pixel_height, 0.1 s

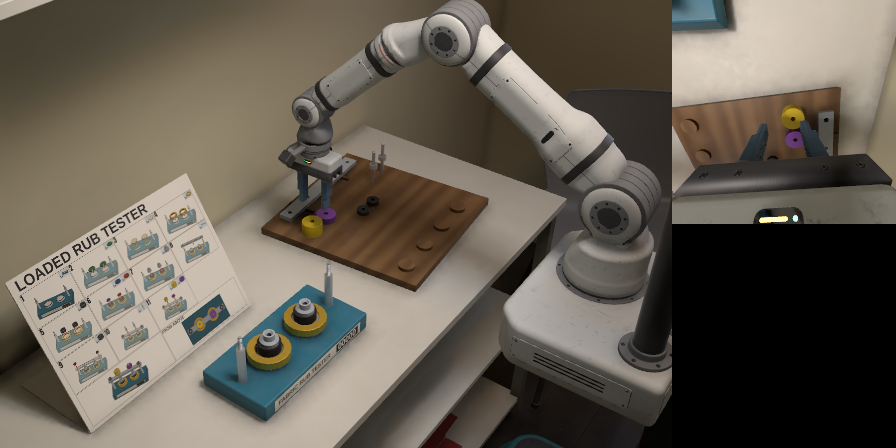R -37 1081 1590, 0 100 0, -84 0 55, 46. Base. Camera 1203, 0 58 81, 100 -1 0

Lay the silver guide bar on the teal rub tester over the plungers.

R315188111500499500500 B500500500
